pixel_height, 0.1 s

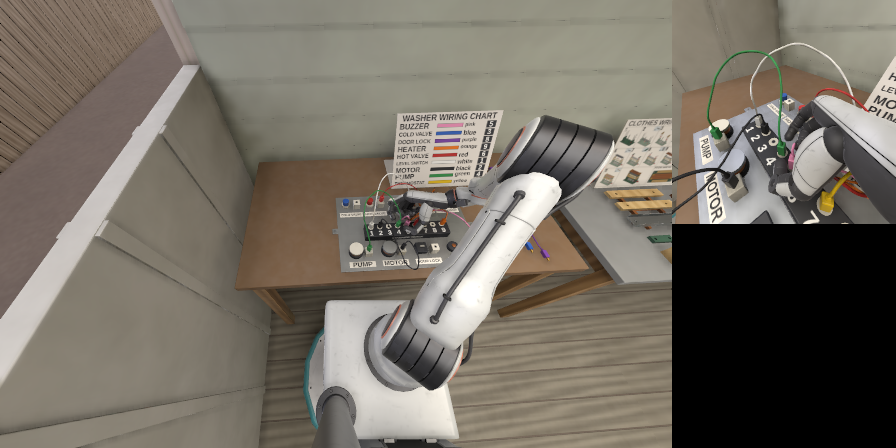R 234 711 465, -50 78 -38, -66 -5 75, 22, tips 24 37 155, 24 97 156, 9 62 108, -14 57 94, -31 55 84. Base. Head 0 56. Camera 751, 0 83 55, 100 0 0

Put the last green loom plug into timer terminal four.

R398224044500500500499t500500500i500500500m500501499r500500500l500500500 B500500500
